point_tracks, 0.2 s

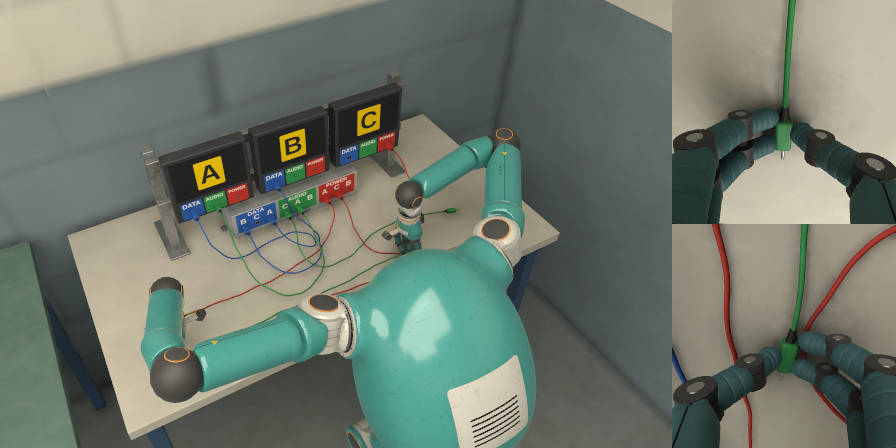R 211 78 1693, 10 65 75, -52 -61 60, 9, tips 0 -10 144, 12 19 145, -12 13 146. L -393 326 1458, -8 74 67, 50 61 -62, 8, tips 0 13 145, 12 -12 146, -12 -13 146. Base. Camera 2087, -2 -71 -70
0: (408.3, 222.9, 1.603)
1: (411.4, 253.5, 1.685)
2: (405.4, 247.0, 1.702)
3: (0.000, -0.010, 0.144)
4: (0.012, 0.019, 0.145)
5: (-0.012, 0.013, 0.146)
10: (171.0, 324.4, 1.378)
11: (177.9, 359.0, 1.449)
12: (174.1, 350.4, 1.467)
13: (0.000, 0.013, 0.145)
14: (0.012, -0.012, 0.146)
15: (-0.012, -0.013, 0.146)
base: (0.000, 0.000, 0.000)

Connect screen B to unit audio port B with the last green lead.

0: (408.1, 223.4, 1.603)
1: (410.6, 253.1, 1.687)
2: (406.5, 248.7, 1.699)
3: (0.000, 0.007, 0.135)
4: (0.012, 0.005, 0.141)
5: (-0.012, -0.002, 0.140)
10: (171.1, 324.6, 1.378)
11: (177.4, 358.2, 1.452)
12: (174.8, 352.1, 1.464)
13: (0.000, -0.001, 0.139)
14: (0.012, -0.002, 0.142)
15: (-0.012, -0.003, 0.143)
